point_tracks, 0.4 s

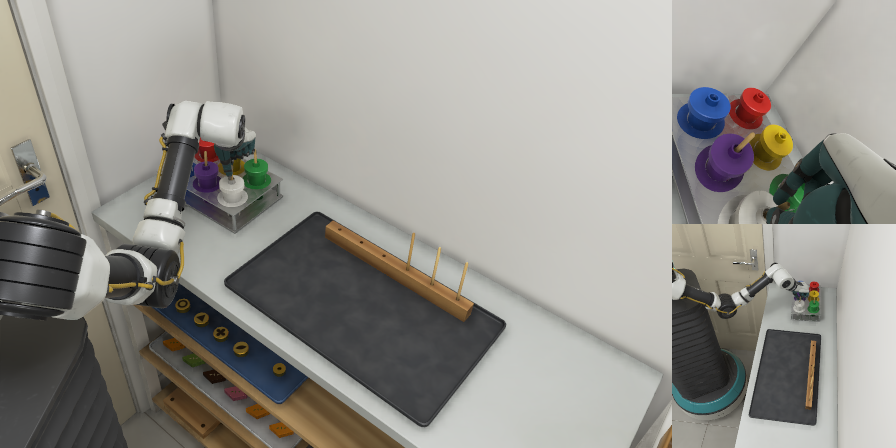R -229 -120 1340, -6 70 71, 2 -71 71, 0, tips 16 39 124, 16 58 126, 6 44 66, -10 42 59, -21 41 54. Base. Camera 1815, 5 -74 -67
0: (225.2, 121.9, 1.255)
1: (228.1, 170.5, 1.333)
2: (229.5, 164.5, 1.347)
3: (0.016, 0.039, 0.124)
4: (0.016, 0.058, 0.126)
5: (0.006, 0.044, 0.066)
6: (-0.010, 0.042, 0.059)
7: (-0.021, 0.041, 0.054)
base: (0.000, 0.000, 0.000)

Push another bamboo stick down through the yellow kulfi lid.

0: (225.2, 121.8, 1.254)
1: (227.8, 171.7, 1.329)
2: (229.7, 163.2, 1.350)
3: (0.015, 0.030, 0.124)
4: (0.016, 0.063, 0.126)
5: (0.006, 0.045, 0.070)
6: (-0.010, 0.041, 0.064)
7: (-0.021, 0.041, 0.056)
